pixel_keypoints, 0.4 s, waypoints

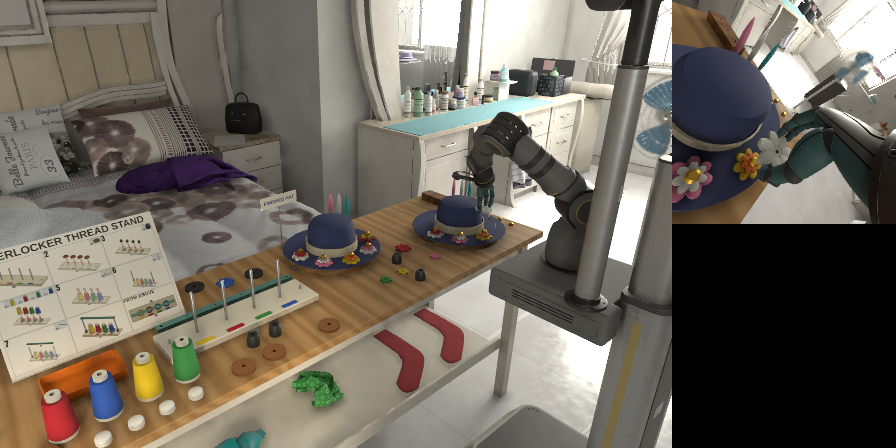R 494 -56 1693, 2 92 40, 62 -32 72, 49, tips 12 7 105, 20 68 105, 6 70 105. Base. Camera 784, -2 -91 -40

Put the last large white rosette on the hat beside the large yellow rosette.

R663421537655472542664466531t501514499i500493500m500494499
